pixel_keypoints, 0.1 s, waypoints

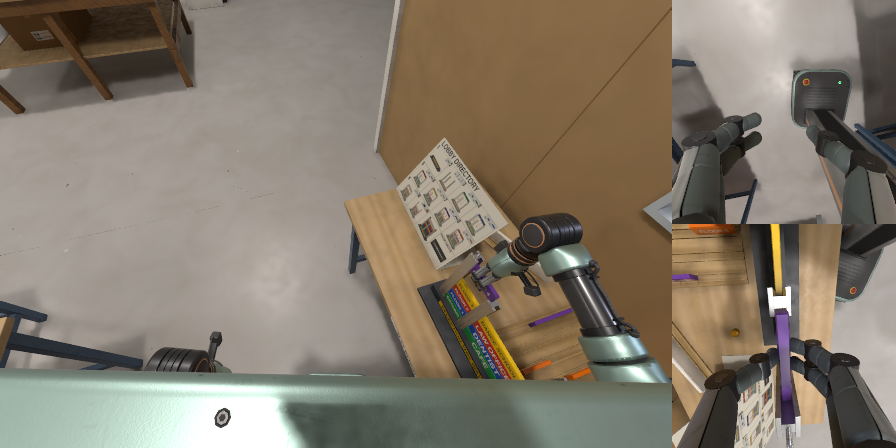R 389 149 690, -4 56 82, -95 22 -20, 6, tips 0 -12 145, 12 11 146, -12 11 147. L -250 359 604, -3 55 83, 100 7 -1, 49, tips 0 34 146, 12 -32 146, -12 -32 146. Base. Camera 942, 0 -55 -83

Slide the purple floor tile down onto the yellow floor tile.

R663568572642594561636597564t500523488i500481491m500480490 L370728500407735500374732499t500499500i500500500m500500500 B500500500
